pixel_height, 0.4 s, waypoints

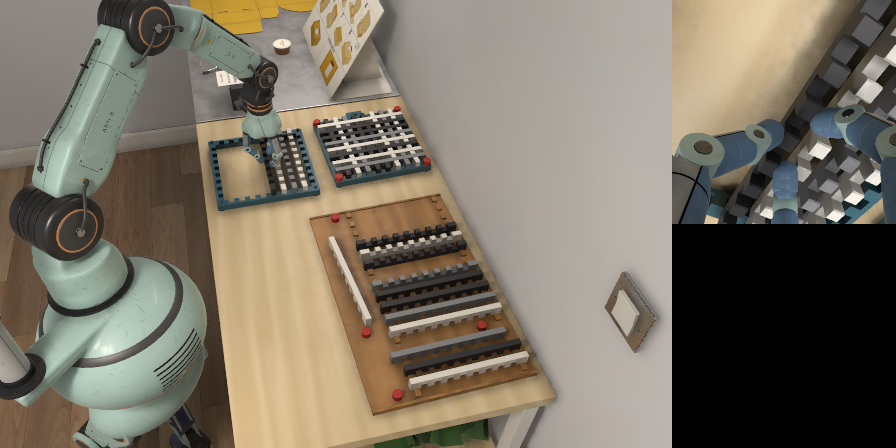R -182 1030 1229, -1 100 0, 97 1 23, 26, tips 0 -9 147, 23 15 147, -23 15 146. Base. Camera 1073, 0 72 69, 100 0 0

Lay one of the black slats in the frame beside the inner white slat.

R264157043500500500523t500487499i512507500m488507500 B500500500
